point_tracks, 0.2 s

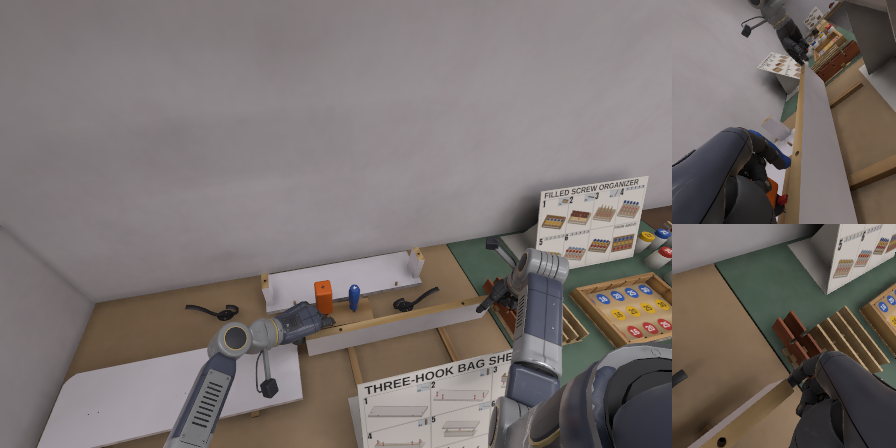R 406 213 764, -37 73 57, 74 -13 66, 47, tips 15 6 124, 15 91 125, 6 43 75, -10 40 66, -21 39 60. L -44 269 717, 28 43 86, -84 54 0, 47, tips 14 -2 124, 15 -85 125, 6 -44 74, -10 -40 66, -21 -39 60. Base. Camera 1706, 0 -70 -71
0: (519.9, 274.4, 0.695)
1: (481.4, 306.6, 0.742)
2: (491.3, 298.7, 0.786)
3: (0.015, 0.006, 0.124)
4: (0.015, 0.091, 0.125)
5: (0.006, 0.043, 0.075)
6: (-0.010, 0.040, 0.066)
7: (-0.021, 0.039, 0.060)
10: (299.0, 324.0, 0.613)
11: (306.1, 337.2, 0.717)
12: (328.7, 322.8, 0.717)
13: (0.014, -0.002, 0.124)
14: (0.015, -0.085, 0.125)
15: (0.006, -0.044, 0.074)
16: (-0.010, -0.040, 0.066)
17: (-0.021, -0.039, 0.060)
base: (0.000, 0.000, 0.000)

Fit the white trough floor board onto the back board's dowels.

0: (518.3, 271.8, 0.691)
1: (480.7, 303.6, 0.741)
2: (488.0, 297.4, 0.776)
4: (0.018, 0.066, 0.124)
5: (0.006, 0.043, 0.074)
10: (300.5, 322.9, 0.603)
11: (310.9, 334.9, 0.705)
12: (328.3, 323.6, 0.705)
13: (0.020, -0.031, 0.122)
14: (0.015, -0.086, 0.125)
